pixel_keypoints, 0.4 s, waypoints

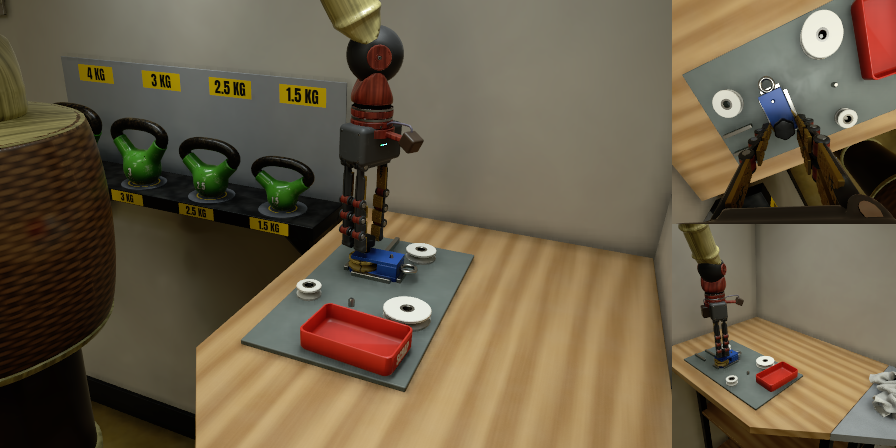R 49 13 935, -3 93 38, -71 25 -66, 42. Base. Camera 1303, 2 -92 -39

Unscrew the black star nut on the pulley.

R532404500548513476510508525 B500500500
